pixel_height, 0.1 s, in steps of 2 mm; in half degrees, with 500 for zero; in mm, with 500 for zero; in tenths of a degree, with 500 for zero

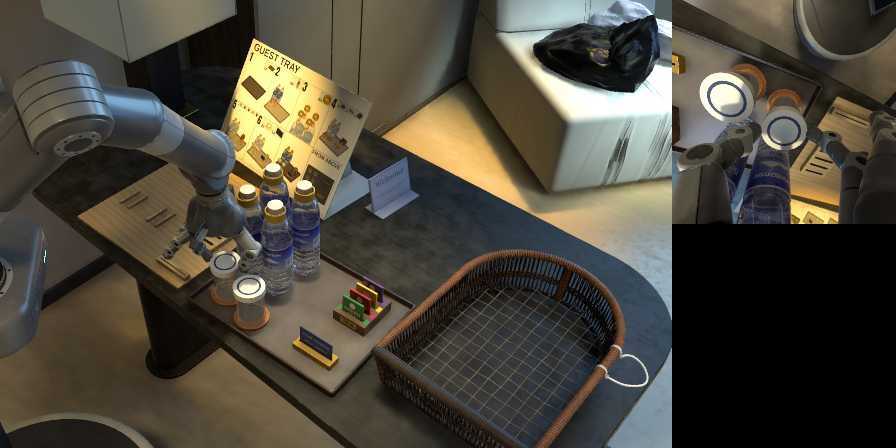R -205 1060 1096, 3 100 9, -94 0 35, 59, tips 0 -42 176, 30 113 166, 0 40 178, -30 114 166. Base. Camera 1934, 1 66 75, 100 -2 0

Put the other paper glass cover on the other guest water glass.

R224259435500500500485t500502500i500500500m500496500r500500500 B500500500
